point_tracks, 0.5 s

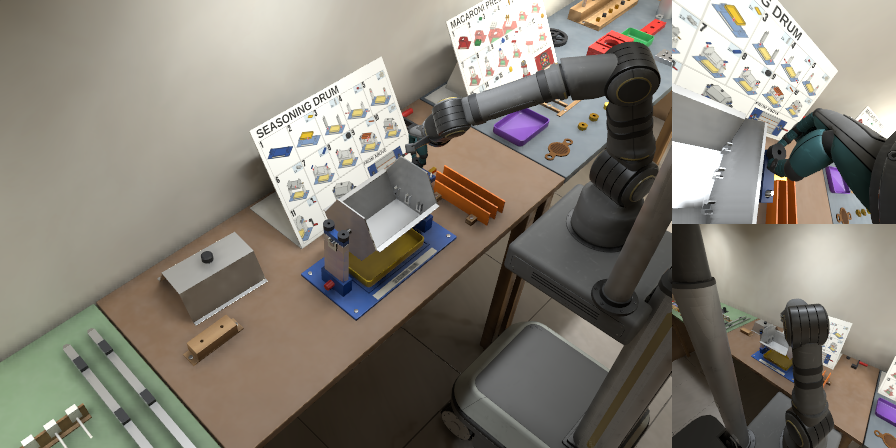R 180 -141 1418, 1 70 72, -28 -69 67, 9, tips 12 23 104, 13 53 105, 6 38 53. Base. Camera 1116, -1 -69 -72
0: (420.5, 115.2, 1.332)
1: (418.4, 163.6, 1.408)
2: (413.6, 155.4, 1.428)
3: (0.012, 0.023, 0.104)
4: (0.013, 0.053, 0.105)
5: (0.006, 0.038, 0.053)
base: (0.000, 0.000, 0.000)

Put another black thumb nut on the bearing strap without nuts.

0: (420.6, 116.1, 1.331)
1: (412.3, 161.8, 1.413)
2: (419.3, 158.4, 1.421)
3: (0.014, 0.036, 0.100)
4: (0.015, 0.041, 0.101)
